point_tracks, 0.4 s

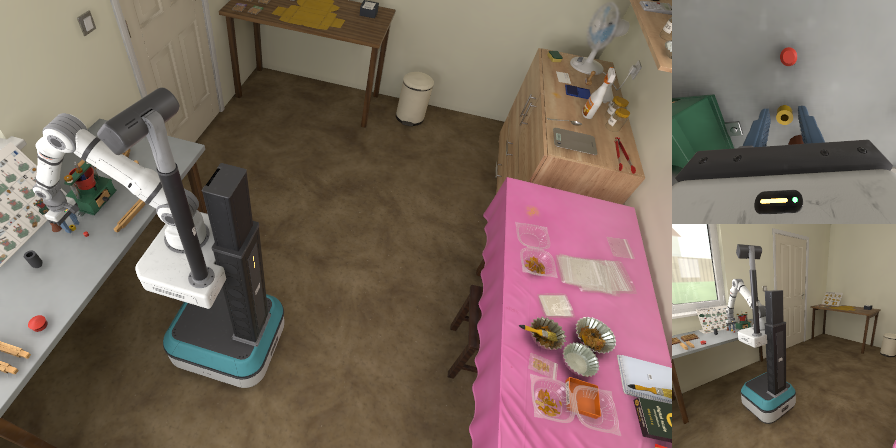R -1086 9 1748, -6 64 77, -28 73 -63, 37. Base. Camera 1441, 7 -64 -77
0: (58.2, 205.5, 1.656)
1: (75.6, 220.1, 1.766)
2: (66.2, 230.2, 1.730)
base: (0.000, 0.000, 0.000)

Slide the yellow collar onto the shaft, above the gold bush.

0: (58.1, 205.6, 1.656)
1: (72.5, 223.4, 1.754)
2: (69.3, 227.0, 1.741)
